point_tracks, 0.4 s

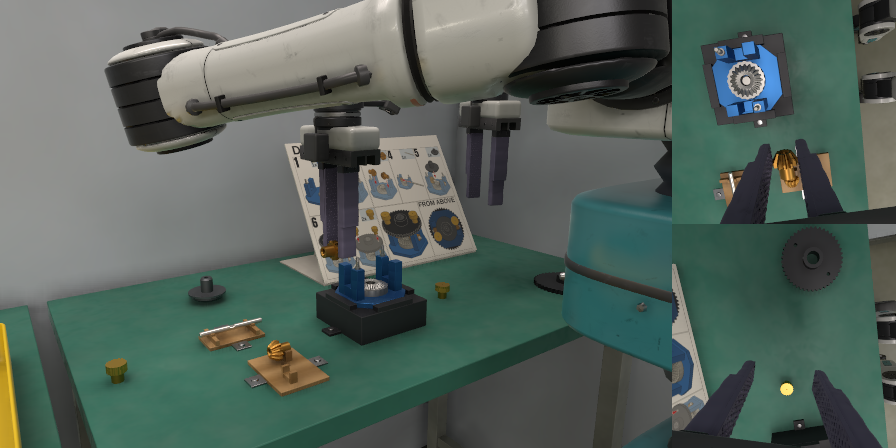R 268 -53 960, 1 97 23, 26 22 -94, 66. L 5 31 746, 2 97 23, 55 18 -82, 28. Base. Camera 351, -1 -97 -23
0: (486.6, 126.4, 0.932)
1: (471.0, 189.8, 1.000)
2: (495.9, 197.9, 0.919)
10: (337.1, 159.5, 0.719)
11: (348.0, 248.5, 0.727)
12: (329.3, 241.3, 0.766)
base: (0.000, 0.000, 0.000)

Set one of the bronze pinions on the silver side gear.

0: (486.6, 126.5, 0.932)
1: (471.1, 189.9, 1.000)
2: (495.9, 197.9, 0.919)
10: (359.4, 149.0, 0.782)
11: (367.0, 230.4, 0.794)
12: (352.6, 225.6, 0.825)
